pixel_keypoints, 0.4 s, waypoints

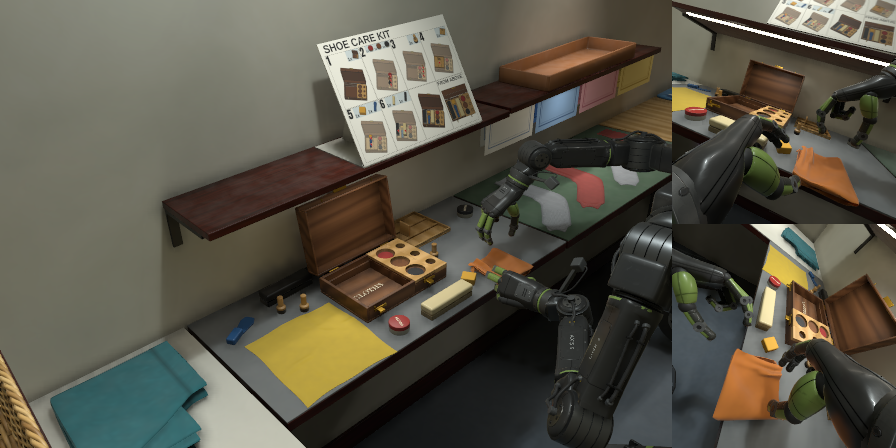R 427 30 1581, 12 85 51, -94 27 -21, 52, tips 15 13 124, 24 81 125, 6 80 125, -10 40 66, -21 39 60. L 421 131 1482, 5 -4 100, 94 34 -3, 52, tips 15 -13 124, 24 -80 126, 6 -80 125, -10 -40 66, -22 -39 60. Base. Camera 913, -6 -87 -48

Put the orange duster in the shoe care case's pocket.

R695461502692523499665517502t500500500i500500500m500500500r500500500l500501500 L686575507683596504659562507t500500500i500500500m500500500r500500500l500500500 B500500500
